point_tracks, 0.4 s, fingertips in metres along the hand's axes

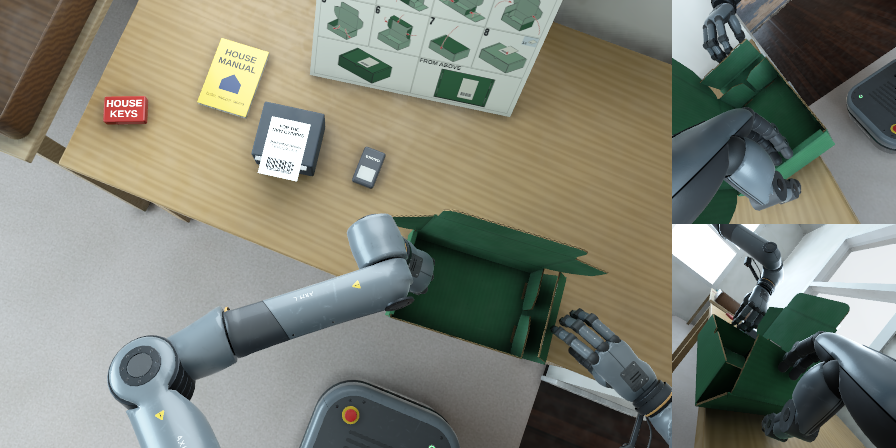R 411 205 1009, -41 -33 85, -52 -68 -51, 57, tips 17 10 123, 27 84 125, 6 84 125, -16 84 121. L 104 94 1028, -23 8 97, -92 -33 -19, 27, tips 17 -23 124, 25 -66 124, 6 -68 124, -15 -70 121. Base. Camera 1888, 0 -16 -99
0: (625.7, 377.5, 0.907)
1: (575.1, 352.1, 1.029)
2: (561.4, 326.7, 0.989)
3 thumb: (0.017, 0.010, 0.123)
4 index: (0.027, 0.084, 0.125)
5 middle: (0.006, 0.084, 0.125)
6 ring: (-0.016, 0.084, 0.121)
10: (418.0, 275.6, 0.912)
11: (381.3, 271.1, 1.024)
12: (405.0, 279.4, 1.033)
13 thumb: (0.017, -0.023, 0.124)
14 index: (0.025, -0.066, 0.124)
15 middle: (0.006, -0.068, 0.124)
16 ring: (-0.015, -0.070, 0.121)
base: (0.000, 0.000, 0.000)

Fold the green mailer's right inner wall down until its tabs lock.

0: (607.1, 366.2, 0.933)
1: (553.1, 339.3, 1.049)
2: (540.2, 319.6, 1.001)
5 middle: (0.006, 0.085, 0.124)
6 ring: (-0.016, 0.085, 0.121)
10: (416.7, 275.0, 0.923)
11: (376.9, 270.1, 1.033)
12: (405.9, 280.2, 1.044)
14 index: (0.026, -0.082, 0.126)
15 middle: (0.006, -0.076, 0.127)
16 ring: (-0.015, -0.069, 0.121)
